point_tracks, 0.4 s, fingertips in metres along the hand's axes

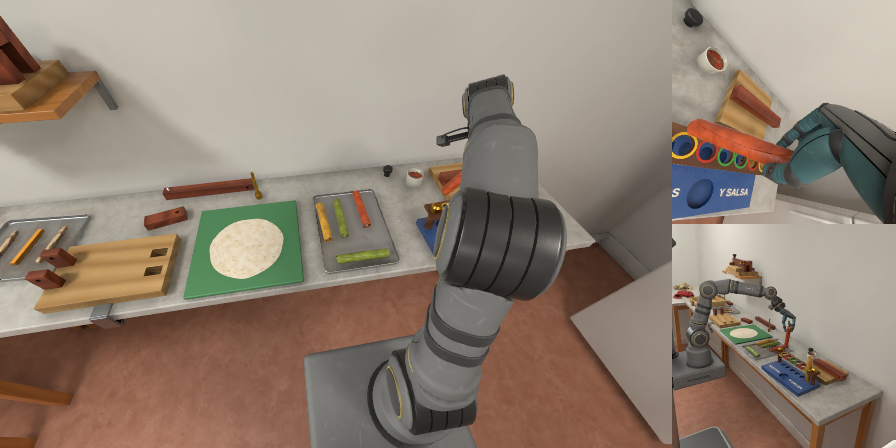R 340 -148 623, 37 70 61, 31 -72 63, 11, tips 13 22 105, 13 54 106, 6 37 56. Base. Head -10 50. Camera 630, 0 -64 -77
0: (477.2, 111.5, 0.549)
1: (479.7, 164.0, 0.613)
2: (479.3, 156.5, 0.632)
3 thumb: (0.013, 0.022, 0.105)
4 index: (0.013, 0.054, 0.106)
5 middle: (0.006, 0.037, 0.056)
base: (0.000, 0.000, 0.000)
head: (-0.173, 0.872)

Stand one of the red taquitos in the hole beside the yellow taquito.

0: (485.9, 111.9, 0.591)
1: (504.7, 157.6, 0.630)
2: (505.3, 153.3, 0.641)
3 thumb: (0.013, 0.027, 0.103)
4 index: (0.014, 0.048, 0.104)
head: (-0.171, 0.872)
